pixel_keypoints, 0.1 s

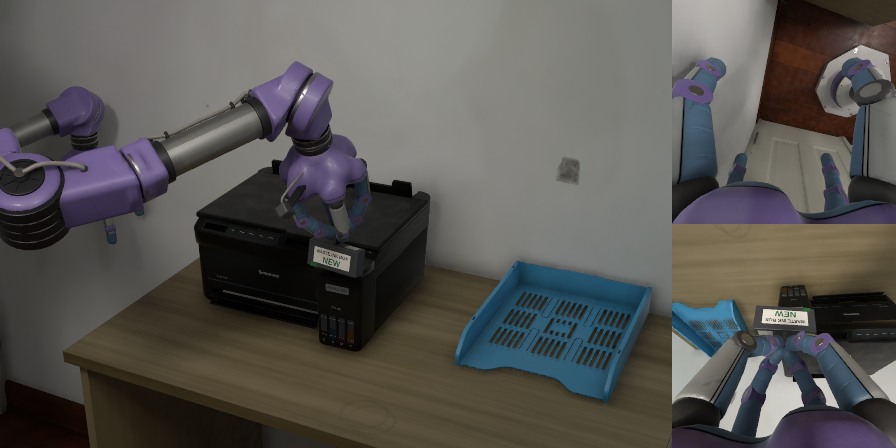R 5 6 1610, 21 70 69, -29 -63 72, 1, tips 0 -13 177, 13 2 178, 0 7 175, -9 -2 177. L -557 -9 2304, 1 91 41, 54 34 -77, 195, tips 0 110 179, 110 0 179, 0 -110 179, -110 0 179. Camera 919, -1 -91 -41

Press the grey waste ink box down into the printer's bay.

R487382520503468520500460517t500520487i468498476m500473480r530502478 L253420500276517500243470500
